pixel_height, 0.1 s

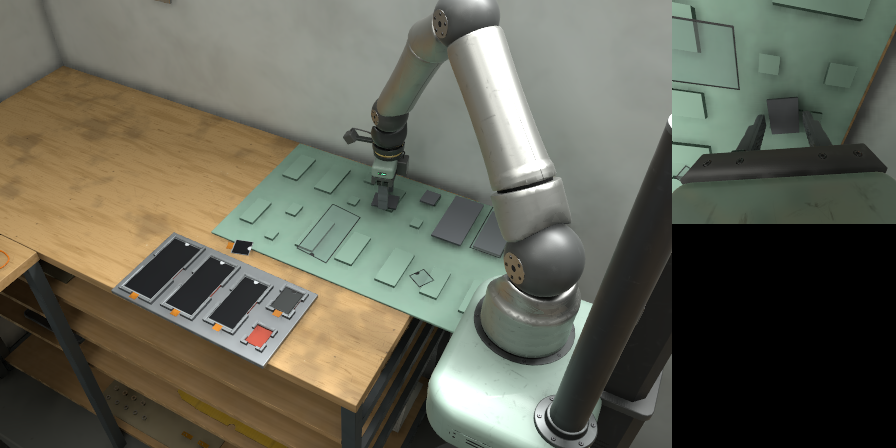R 101 956 1111, 0 100 0, 27 0 96, 53. Base. Camera 990, -1 69 73, 100 1 0

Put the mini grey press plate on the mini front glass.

R385196028 B500500500
